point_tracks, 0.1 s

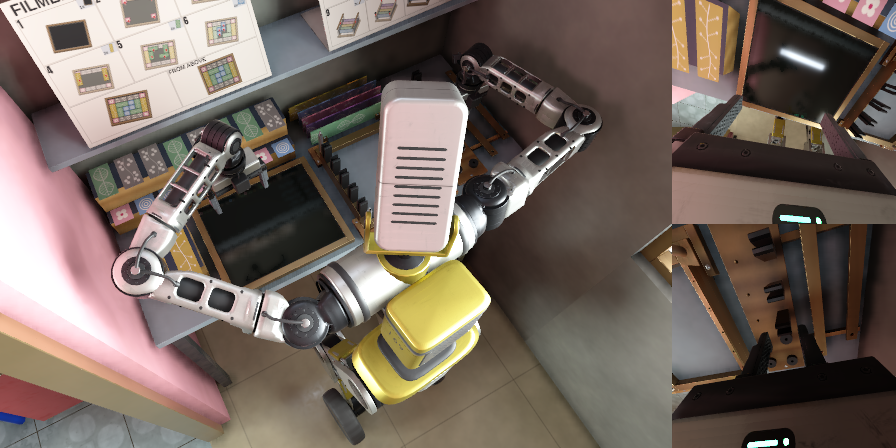R 342 -304 1418, 1 46 89, 88 -42 21, 38. L -216 -66 1158, 1 46 89, 83 -51 25, 110. Base. Camera 2049, -1 -46 -89
0: (467.2, 83.9, 1.312)
1: (448.9, 118.1, 1.412)
2: (466.3, 110.2, 1.425)
10: (229.8, 164.4, 1.051)
11: (264.7, 180.2, 1.174)
12: (214.9, 208.3, 1.142)
base: (0.000, 0.000, 0.000)

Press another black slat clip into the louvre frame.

0: (466.7, 83.7, 1.312)
1: (448.7, 117.9, 1.412)
2: (466.0, 109.9, 1.424)
10: (229.8, 164.3, 1.052)
11: (264.7, 180.1, 1.175)
12: (214.9, 208.2, 1.142)
